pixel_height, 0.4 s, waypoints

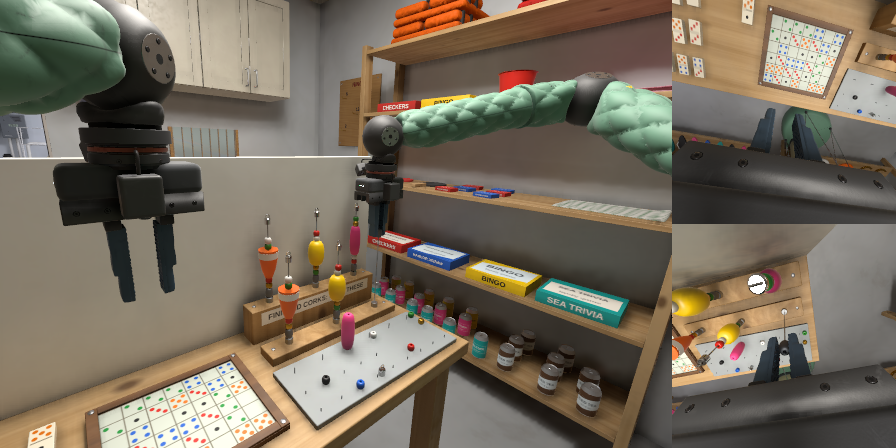R 100 192 705, 0 100 0, 77 0 64, 13. L -189 144 300, 0 100 0, 77 0 63, 24. Camera 401, 1 25 97, 100 -3 0

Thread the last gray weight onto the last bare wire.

R375245172500500500487 L146282257
